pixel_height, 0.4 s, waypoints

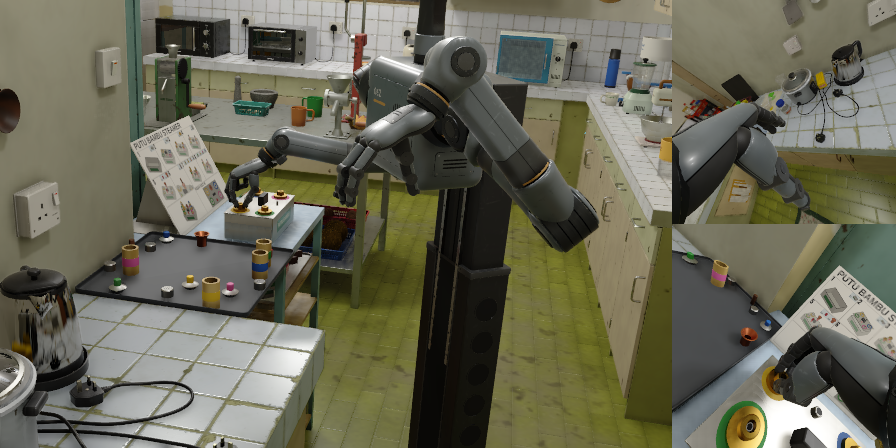R -237 686 2100, -9 99 -7, -99 -9 -4, 9, tips 17 34 122, 25 59 125, 6 61 124, -14 43 56. L 81 334 1116, 0 100 0, 92 0 38, 96, tips 17 13 122, 29 -106 123, 6 -107 125, -18 -107 121. Base. Camera 791, 2 33 94, 100 -5 0

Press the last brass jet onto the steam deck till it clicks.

R240204096499500499491t504531486i498480492m500485493r500500500 L374188458500500499500 B500500500
